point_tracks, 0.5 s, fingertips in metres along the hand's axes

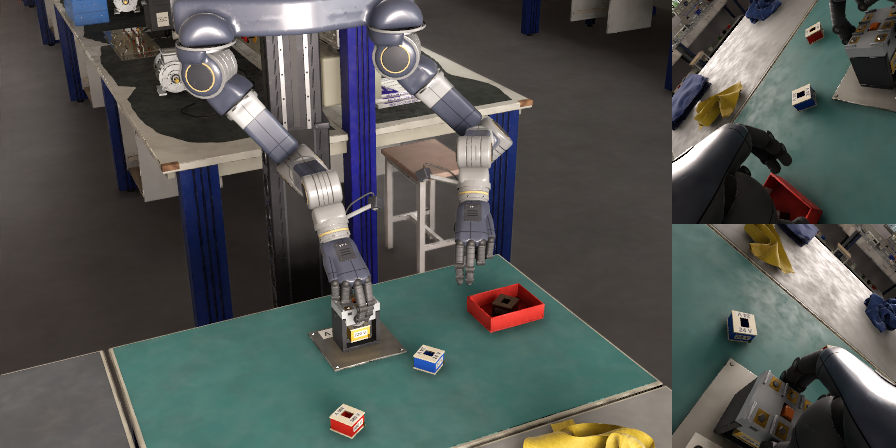R 37 161 1699, 3 90 44, 39 40 -83, 46, tips 15 14 124, 24 74 125, 6 74 125, -10 43 56, -22 42 51. L 257 91 1781, 4 90 44, 13 -44 89, 54, tips 15 -12 124, 24 -81 125, 6 -81 125, -10 -40 66, -21 -39 60. Base. Camera 975, -3 -90 -44
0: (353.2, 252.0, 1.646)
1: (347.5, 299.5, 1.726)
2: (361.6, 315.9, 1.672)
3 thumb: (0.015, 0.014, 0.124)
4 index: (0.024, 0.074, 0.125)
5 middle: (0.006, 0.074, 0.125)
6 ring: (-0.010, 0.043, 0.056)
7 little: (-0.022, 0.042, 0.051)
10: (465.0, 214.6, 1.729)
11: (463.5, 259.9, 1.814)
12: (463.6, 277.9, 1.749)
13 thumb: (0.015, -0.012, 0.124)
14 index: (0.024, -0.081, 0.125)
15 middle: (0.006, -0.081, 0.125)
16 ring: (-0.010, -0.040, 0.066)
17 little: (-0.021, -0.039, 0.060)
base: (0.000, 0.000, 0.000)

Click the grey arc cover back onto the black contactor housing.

0: (352.9, 260.4, 1.656)
1: (348.8, 309.0, 1.730)
2: (359.7, 321.9, 1.687)
3 thumb: (0.018, 0.046, 0.116)
4 index: (0.022, 0.057, 0.121)
5 middle: (0.005, 0.058, 0.120)
6 ring: (-0.011, 0.042, 0.056)
7 little: (-0.021, 0.042, 0.051)
10: (464.9, 214.3, 1.729)
11: (463.4, 259.6, 1.815)
12: (463.5, 277.6, 1.749)
17 little: (-0.021, -0.039, 0.059)
